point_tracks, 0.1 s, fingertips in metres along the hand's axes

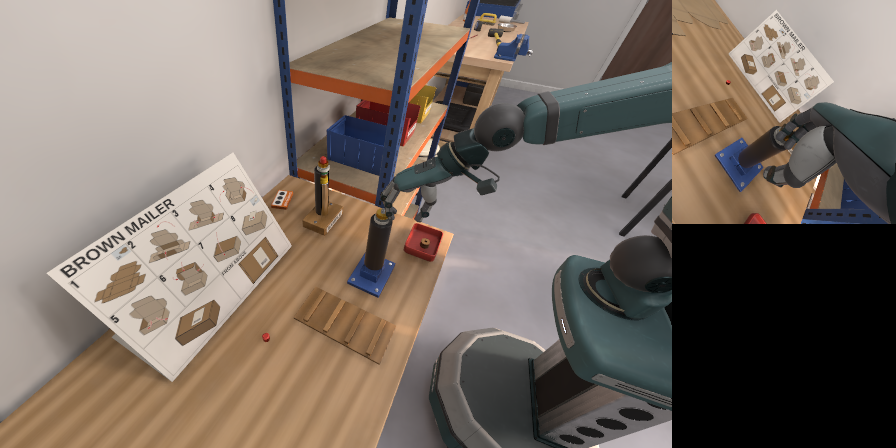R 149 -20 646, -4 72 70, -98 -17 12, 41, tips 15 18 124, 24 75 126, 4 72 125. Base. Camera 1440, 3 -72 -70
0: (417.1, 165.9, 0.562)
1: (418.7, 215.9, 0.642)
2: (390.2, 211.1, 0.649)
3 thumb: (0.015, 0.018, 0.124)
4 index: (0.024, 0.075, 0.126)
5 middle: (0.004, 0.072, 0.125)
base: (0.000, 0.000, 0.000)

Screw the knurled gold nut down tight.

0: (413.4, 172.6, 0.551)
1: (416.8, 222.4, 0.631)
2: (386.2, 218.1, 0.638)
3 thumb: (0.015, 0.017, 0.124)
4 index: (0.024, 0.079, 0.125)
5 middle: (0.006, 0.076, 0.126)
base: (0.000, 0.000, 0.001)
